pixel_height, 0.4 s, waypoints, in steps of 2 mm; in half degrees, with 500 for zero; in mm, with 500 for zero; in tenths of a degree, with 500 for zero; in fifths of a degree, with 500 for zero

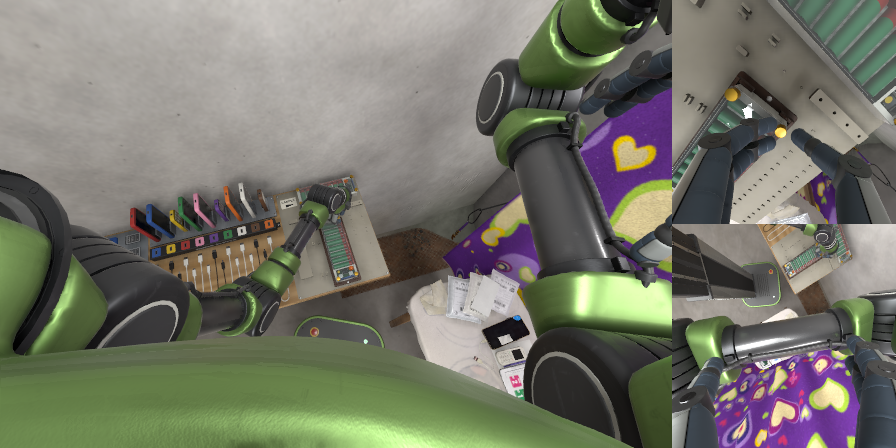R 243 192 139, 0 100 0, 17 0 99, 126, tips 0 -75 146, 12 74 147, -12 74 147. L 11 909 439, 1 100 0, 62 0 79, 15, tips 0 16 146, 12 -16 147, -12 -15 147. Base. Head 10 66. Camera 1814, 0 91 41, 100 0 0

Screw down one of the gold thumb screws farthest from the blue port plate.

R628164811500500500500 L338215451500492500501t500500500i500500500m500500500 B500500500 E500500
